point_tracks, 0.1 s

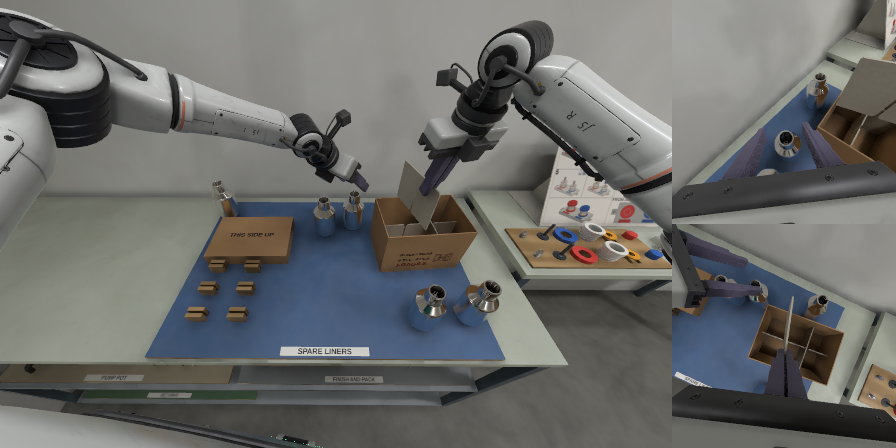R 206 -80 504, -7 51 86, 96 -20 20, 2. L 52 -122 648, 44 16 88, 76 46 -46, 66. Base. Head 9 45. Camera 1332, 0 -71 -71
0: (454.6, 144.3, 0.401)
1: (422.1, 188.4, 0.502)
2: (430.6, 186.8, 0.506)
10: (334.7, 164.4, 0.542)
11: (365.1, 186.4, 0.629)
12: (341.4, 175.3, 0.668)
base: (0.000, 0.000, 0.000)
head: (0.154, 0.787)

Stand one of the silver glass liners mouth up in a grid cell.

0: (454.6, 144.2, 0.401)
1: (422.5, 188.3, 0.502)
2: (430.3, 186.7, 0.506)
10: (334.2, 165.0, 0.541)
11: (364.8, 187.1, 0.627)
12: (341.0, 176.1, 0.667)
